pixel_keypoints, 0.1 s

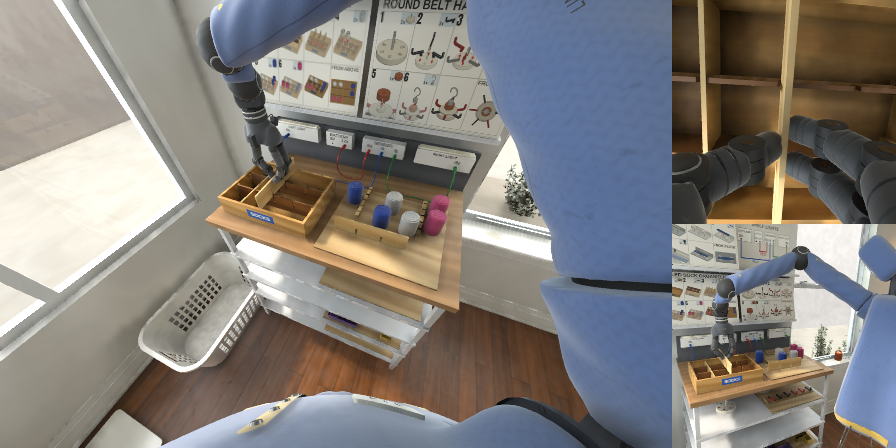R -198 -162 730, 8 67 74, 92 23 -31, 0, tips 0 -12 176, 15 10 177, -15 10 178. Camera 546, 0 -68 -73

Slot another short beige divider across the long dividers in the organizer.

R428374504436425503441426503t500519491i500486494m500484493
